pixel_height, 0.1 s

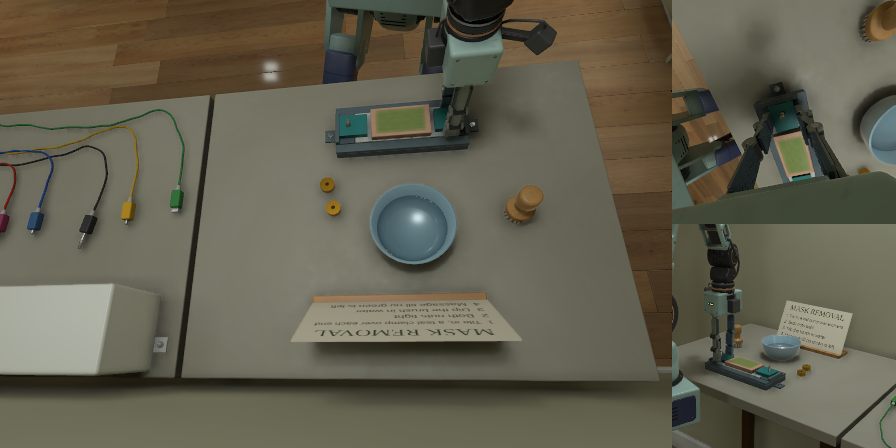R 113 546 370, 0 100 0, 0 0 -100, 39. Base. Camera 594, -13 94 32, 99 14 0

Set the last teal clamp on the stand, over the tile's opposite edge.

R450112047500500500517 B500500500
